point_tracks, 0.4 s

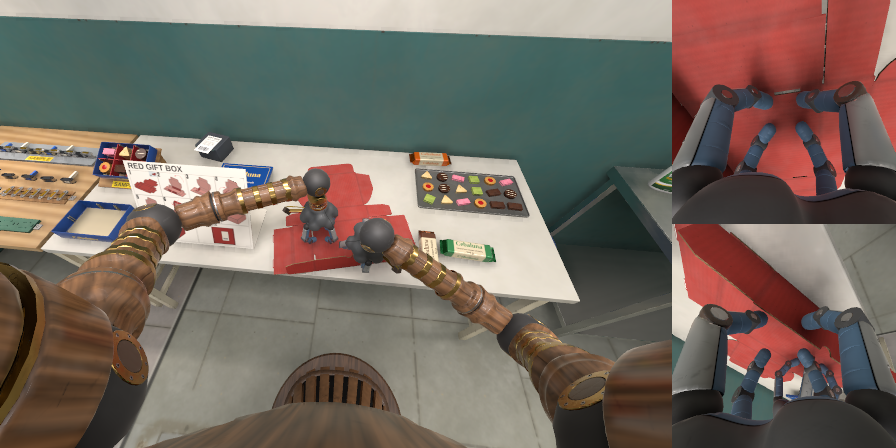R 98 78 870, 1 18 98, -100 -1 1, 70, tips 0 -45 179, 43 4 178, 0 45 179, -44 0 179. L -59 36 970, -1 55 83, -70 -60 39, 52, tips 0 37 175, 34 -1 175, -2 -34 174, -36 4 175. Base. Head 5 55. Camera 1683, 0 -57 -82
0: (367.6, 241.7, 0.752)
1: (376.5, 245.7, 0.869)
2: (350.3, 245.4, 0.870)
3: (0.000, -0.045, 0.179)
4: (0.043, 0.004, 0.178)
5: (0.000, 0.045, 0.179)
6: (-0.044, 0.000, 0.179)
10: (318.2, 214.3, 0.870)
11: (313.6, 226.8, 0.984)
12: (326.1, 238.3, 0.956)
13: (0.000, 0.037, 0.175)
14: (0.034, -0.001, 0.175)
15: (-0.002, -0.034, 0.174)
16: (-0.036, 0.004, 0.175)
base: (0.000, 0.000, 0.000)
head: (0.086, 0.961)

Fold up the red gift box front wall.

0: (368.5, 238.1, 0.793)
1: (376.9, 242.2, 0.910)
2: (352.0, 241.9, 0.911)
4: (0.032, 0.000, 0.175)
5: (0.000, 0.044, 0.179)
10: (317.9, 217.5, 0.881)
11: (312.2, 229.0, 0.997)
12: (327.4, 242.7, 0.961)
13: (0.000, 0.044, 0.178)
14: (0.043, 0.000, 0.178)
15: (0.000, -0.043, 0.178)
16: (-0.043, 0.000, 0.179)
base: (0.000, 0.000, 0.001)
head: (0.085, 0.961)
